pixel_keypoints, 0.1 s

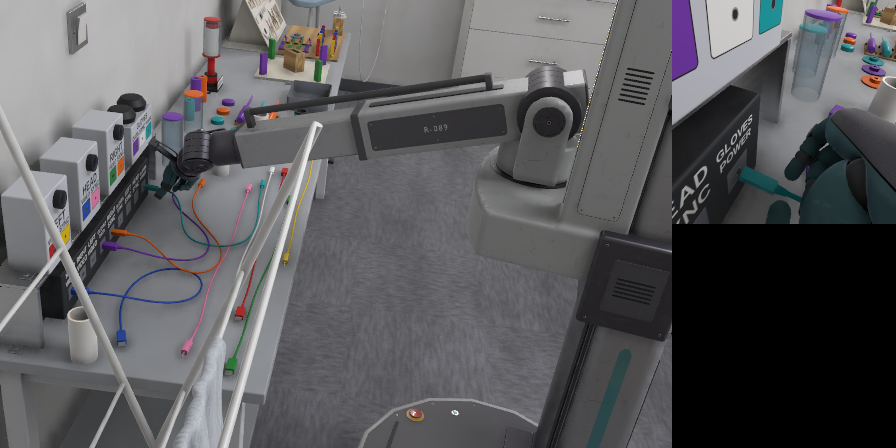R -409 -74 1805, -58 70 42, 5 -48 87, 6, tips 17 30 104, 18 66 105, 6 36 86, -8 31 78, -18 32 69. Base. Camera 874, 10 -87 -48

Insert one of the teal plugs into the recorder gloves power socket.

R349397503323457505325451501t500505500i500495499m500500501r500500500l500500502
